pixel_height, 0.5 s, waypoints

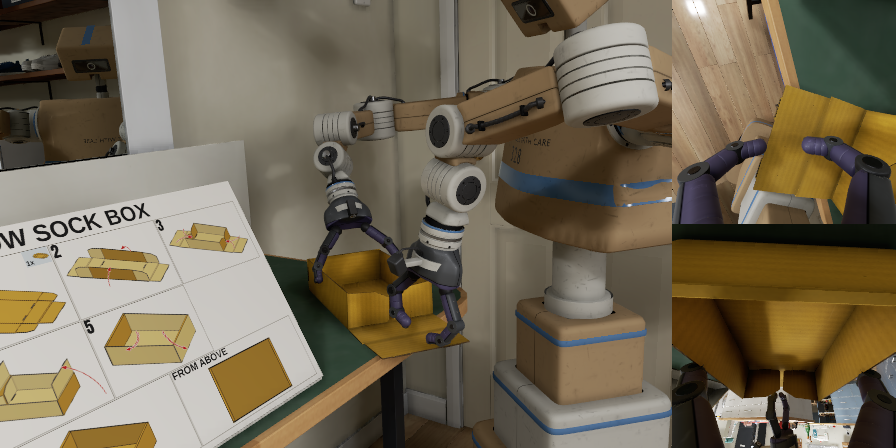R 30 328 1084, 18 82 -54, 95 0 32, 126, tips 0 -84 139, 0 81 141. L 100 356 843, -22 97 11, -62 -23 75, 35, tips 0 26 130, 0 -26 130. Base. Camera 379, -1 21 98, 100 6 0

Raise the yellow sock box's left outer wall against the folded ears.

R361272049500500500499t500521508i500466509 L412345003496500498501t500501500i500500500 B500500500
